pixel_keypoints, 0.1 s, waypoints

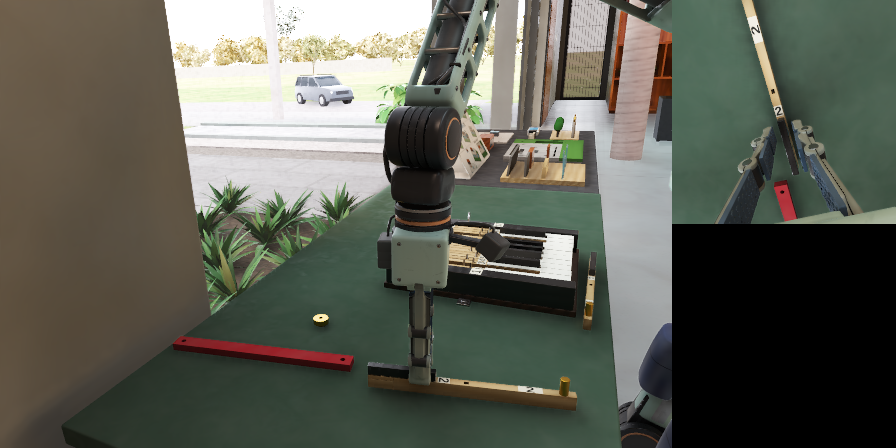R 108 171 629, 4 95 32, -24 32 -92, 26. Base. Camera 405, -5 -94 -32

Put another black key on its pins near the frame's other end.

R584574502585688501582719502 B500500500
